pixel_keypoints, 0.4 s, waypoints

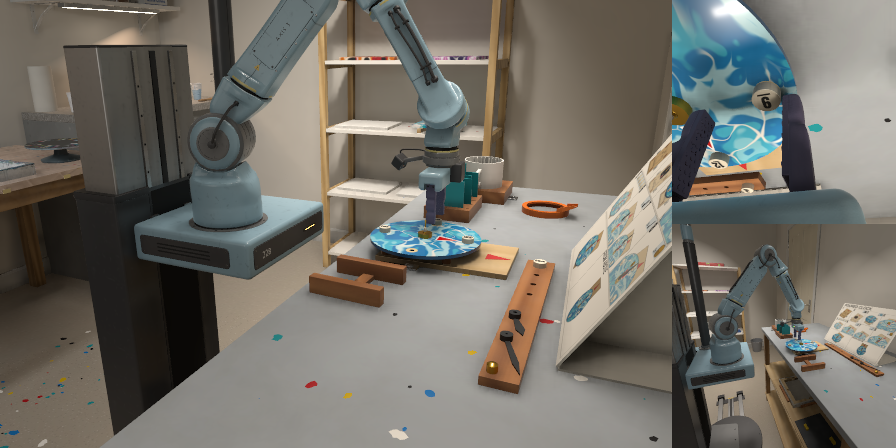R 201 -29 1084, 1 95 30, 42 -28 86, 54. Base. Camera 364, -1 -95 -30

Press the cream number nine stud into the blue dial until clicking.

R601390487593490487603475488 B500500500
